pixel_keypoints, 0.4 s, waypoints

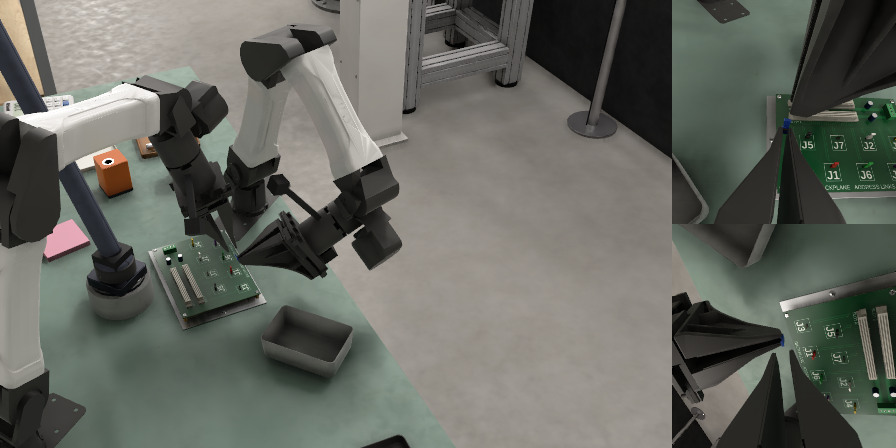R -161 28 1210, 32 70 64, -90 44 -3, 10. L -138 50 1228, -81 57 10, -30 -56 77, 4. Camera 916, 0 -78 -63

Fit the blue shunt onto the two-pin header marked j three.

R359439500402520500384533499 L471470497406533494408545497
